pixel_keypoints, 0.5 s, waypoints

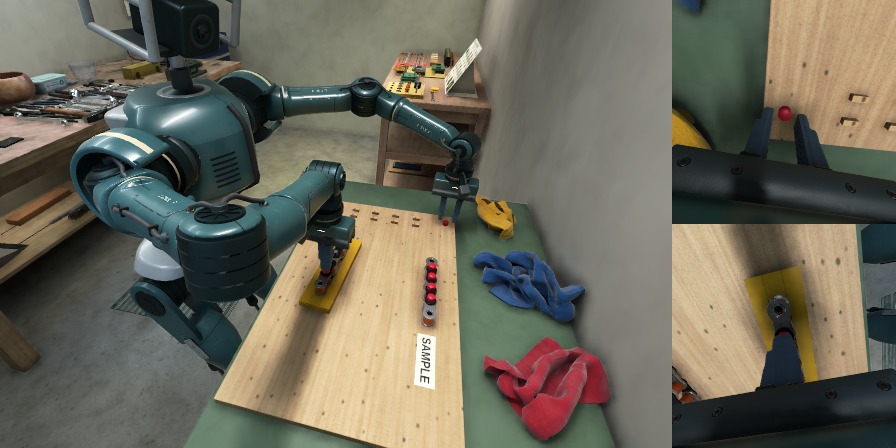R -21 86 739, -1 81 59, -94 -21 27, 0. L 316 -22 962, -1 80 59, -94 -21 27, 26. Base. Camera 1444, 1 -81 -59

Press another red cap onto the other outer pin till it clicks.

R489500515 L619431500 B500500500
